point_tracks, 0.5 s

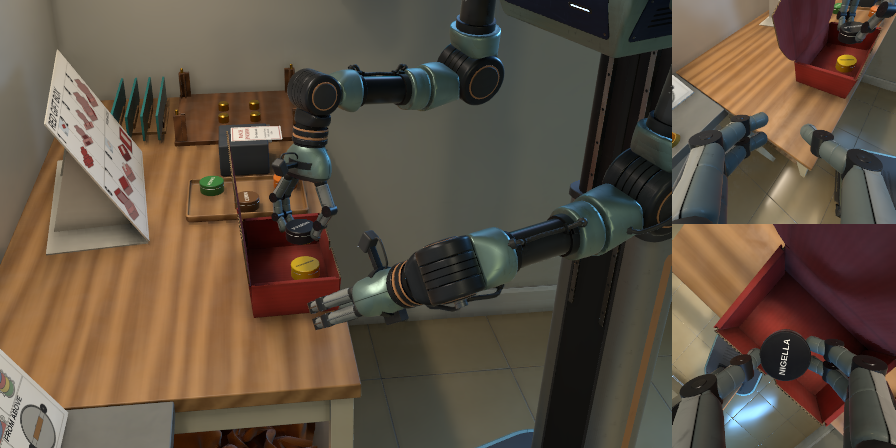R -59 4 1433, -10 94 32, -81 -26 52, 43, tips 0 -30 145, 12 30 146, -12 30 146. L -2 121 1172, -59 28 76, 74 -17 65, 34, tips 0 26 146, 12 -25 147, -12 -25 147. Base. Camera 834, 0 -87 -50
0: (307.0, 158.5, 1.395)
1: (315.4, 230.4, 1.416)
2: (286.4, 220.8, 1.449)
3: (0.000, -0.030, 0.145)
4: (0.012, 0.030, 0.146)
5: (-0.012, 0.030, 0.146)
10: (388.2, 290.0, 1.082)
11: (347.9, 303.8, 1.190)
12: (319.4, 312.9, 1.155)
13: (0.000, 0.026, 0.146)
14: (0.012, -0.025, 0.147)
15: (-0.012, -0.025, 0.147)
base: (0.000, 0.000, 0.000)

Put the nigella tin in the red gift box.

0: (308.9, 183.8, 1.375)
1: (313.9, 255.1, 1.400)
2: (291.3, 247.2, 1.425)
3: (0.000, -0.014, 0.141)
4: (0.012, 0.017, 0.143)
5: (-0.012, 0.017, 0.143)
10: (388.5, 290.3, 1.081)
11: (348.2, 304.1, 1.190)
12: (319.5, 313.2, 1.154)
15: (-0.012, -0.026, 0.147)
base: (0.000, 0.000, 0.001)
